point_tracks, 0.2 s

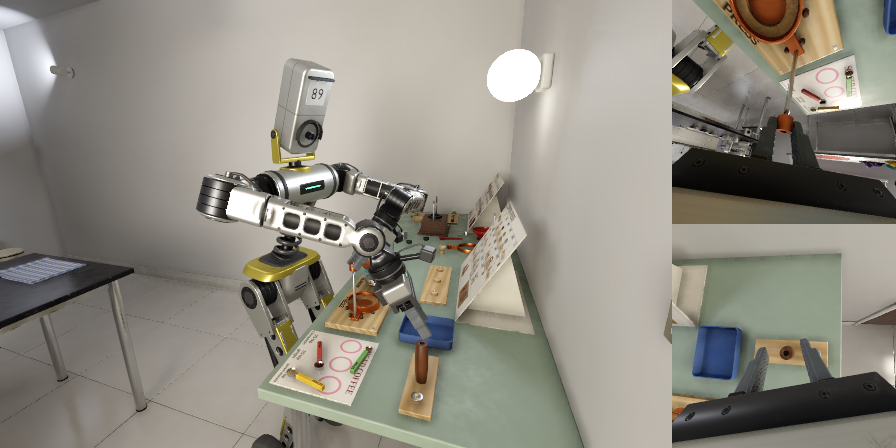R 172 199 659, 54 83 16, -12 26 -96, 45. L 50 106 889, -58 81 -5, 39 22 -89, 21. Base. Camera 1314, -5 -97 -26
0: (390.8, 274.4, 0.640)
1: (419.5, 314.2, 0.690)
2: (423.8, 332.3, 0.628)
10: (379.3, 226.2, 0.896)
11: (357.0, 265.0, 0.871)
12: (350.3, 260.1, 0.907)
base: (0.000, 0.000, 0.000)

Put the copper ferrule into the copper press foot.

0: (390.7, 274.5, 0.640)
1: (419.4, 314.3, 0.690)
2: (423.7, 332.4, 0.628)
10: (379.4, 228.6, 0.897)
11: (355.4, 266.1, 0.882)
12: (352.1, 263.6, 0.900)
